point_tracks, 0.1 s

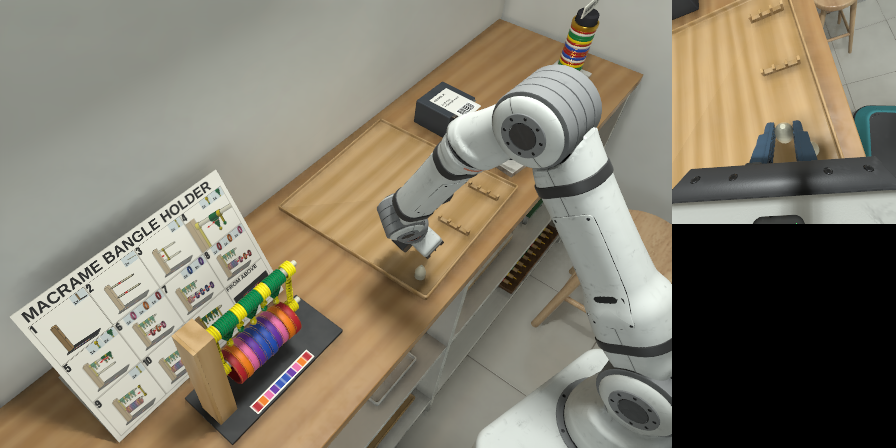R 182 31 1202, 31 20 93, 66 66 -36, 22. Base. Camera 1015, 0 -65 -76
0: (410.7, 226.6, 1.090)
1: (414.1, 230.9, 1.209)
2: (428.3, 244.2, 1.194)
base: (0.000, 0.000, 0.000)

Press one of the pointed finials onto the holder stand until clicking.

0: (410.1, 226.1, 1.078)
1: (408.5, 236.1, 1.196)
2: (415.3, 242.6, 1.190)
